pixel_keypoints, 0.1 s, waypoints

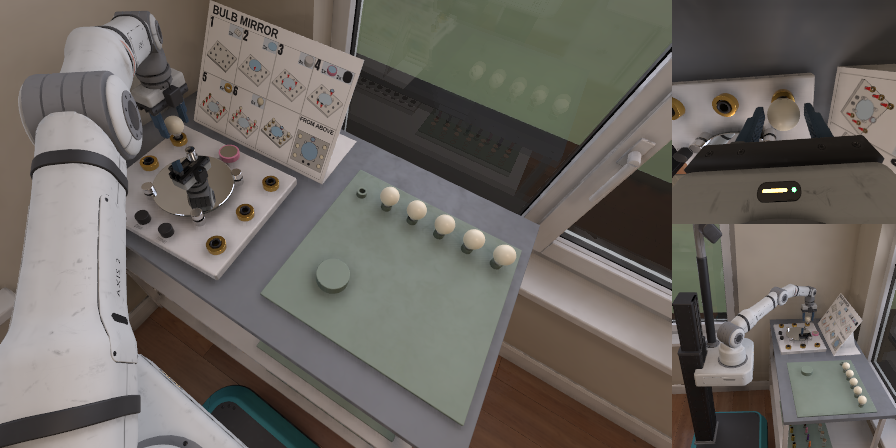R -398 -243 843, -9 55 83, 45 -72 52, 57. Base. Camera 671, 8 -56 -82

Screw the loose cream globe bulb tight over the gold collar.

R322286500334367498342336501 B500500500
